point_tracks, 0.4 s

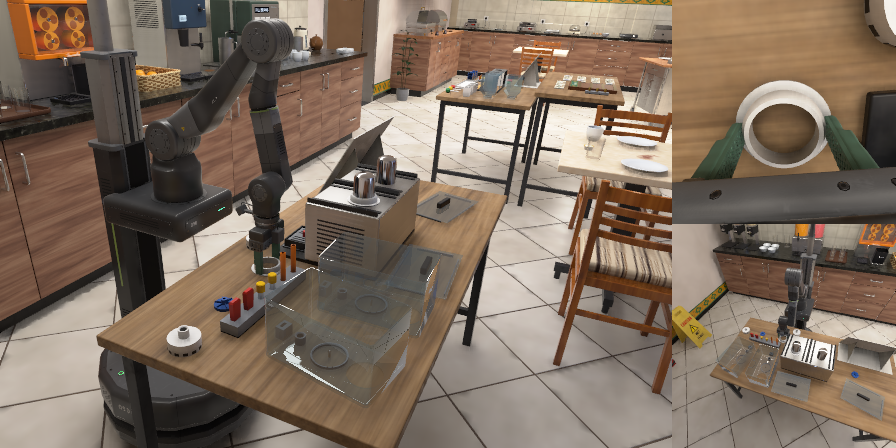R -192 111 1415, -4 91 42, 42 -36 83, 75. Base. Camera 714, 4 -91 -42
0: (265.9, 223.7, 1.365)
1: (257.5, 269.9, 1.376)
2: (275.4, 255.4, 1.455)
base: (0.000, 0.000, 0.000)

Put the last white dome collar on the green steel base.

0: (265.3, 198.5, 1.334)
1: (257.8, 245.2, 1.349)
2: (274.2, 233.1, 1.419)
